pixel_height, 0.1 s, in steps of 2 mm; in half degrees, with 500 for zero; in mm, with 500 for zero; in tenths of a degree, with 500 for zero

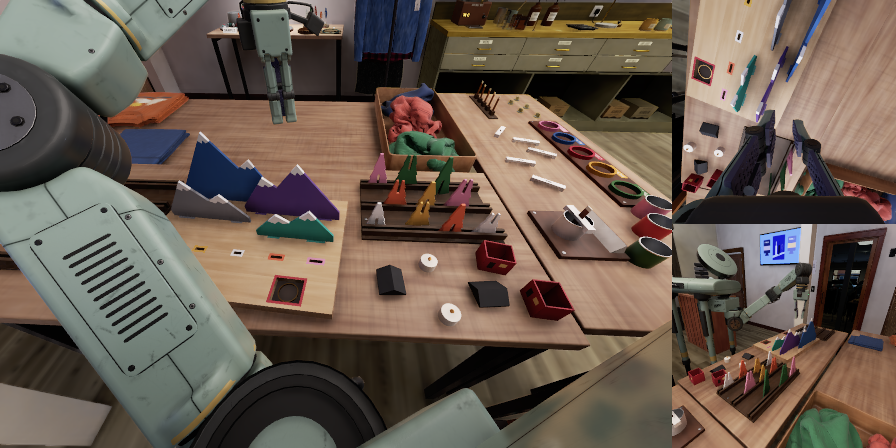R -103 191 480, 0 100 0, -29 0 96, 22. Base. Camera 1308, 0 73 68, 100 0 0

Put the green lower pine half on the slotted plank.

R309108556500506500500 B500500500
